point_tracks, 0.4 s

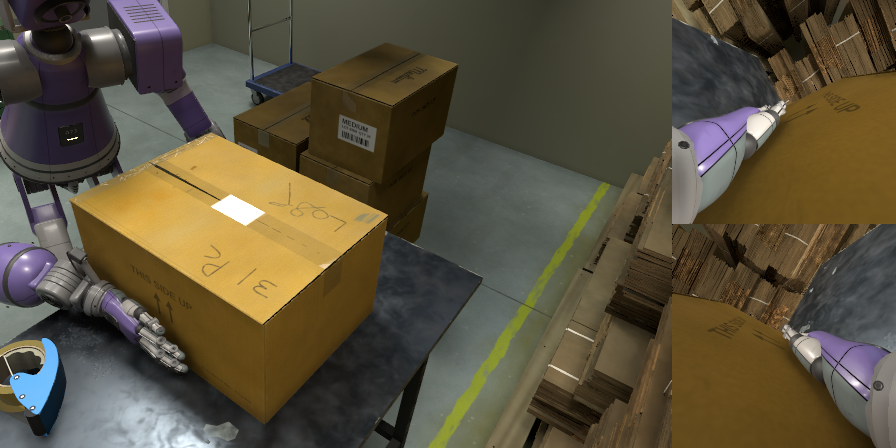R -267 151 949, 94 -13 33, 31 75 -58, 28, tips 55 104 74, 26 141 100, 5 153 102, -18 145 97. L -138 47 1099, -5 60 -80, -95 -28 -15, 30, tips 55 -104 74, 27 -144 97, 4 -154 102, -17 -145 98. Camera 788, 7 -79 -61
0: (110.8, 321.8, 0.910)
1: (181.8, 297.4, 0.963)
2: (185.7, 320.5, 0.935)
3: (0.055, 0.104, 0.074)
4: (0.026, 0.141, 0.100)
5: (0.005, 0.153, 0.102)
6: (-0.018, 0.145, 0.097)
10: (275.6, 211.6, 1.195)
11: (255.5, 242.7, 1.095)
12: (279.2, 249.3, 1.103)
13: (0.055, -0.104, 0.074)
14: (0.027, -0.144, 0.097)
15: (0.004, -0.154, 0.102)
16: (-0.017, -0.145, 0.098)

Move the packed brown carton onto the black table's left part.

0: (111.8, 317.5, 0.909)
1: (183.1, 294.8, 0.963)
2: (186.7, 317.9, 0.934)
4: (0.026, 0.144, 0.097)
6: (-0.017, 0.145, 0.098)
10: (266.6, 209.1, 1.179)
11: (251.2, 242.3, 1.079)
12: (275.4, 247.8, 1.091)
13: (0.056, -0.104, 0.074)
14: (0.027, -0.144, 0.096)
